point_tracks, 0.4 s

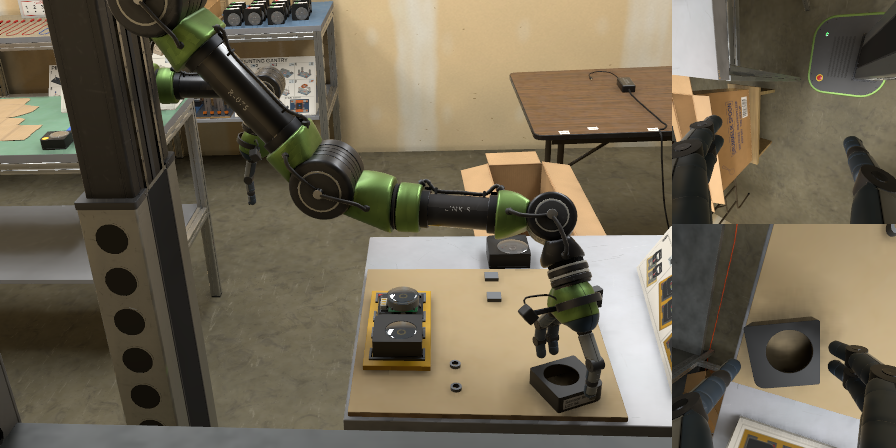R 357 221 1240, 6 89 45, -34 -41 85, 95, tips 0 -57 145, 12 56 146, -12 56 147. L -123 -80 1803, 39 84 38, -91 30 27, 126, tips 0 75 145, 12 -74 147, -12 -74 147. Base. Camera 1762, -6 -89 -45
0: (572.6, 300.3, 1.186)
1: (589.7, 388.2, 1.190)
2: (546.2, 346.4, 1.289)
3: (0.000, -0.057, 0.145)
4: (0.012, 0.056, 0.146)
5: (-0.012, 0.056, 0.147)
10: (256.8, 140.2, 1.758)
11: (250.9, 197.5, 1.823)
12: (309.3, 176.8, 1.783)
13: (0.000, 0.075, 0.145)
14: (0.012, -0.074, 0.147)
15: (-0.012, -0.074, 0.147)
base: (0.000, 0.000, 0.000)

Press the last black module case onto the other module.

0: (570.6, 309.5, 1.194)
1: (586.3, 394.8, 1.203)
2: (546.8, 356.2, 1.293)
3: (0.000, -0.052, 0.145)
4: (0.012, 0.050, 0.146)
5: (-0.012, 0.052, 0.147)
10: (256.6, 140.2, 1.758)
11: (250.9, 197.5, 1.823)
12: (309.3, 176.7, 1.783)
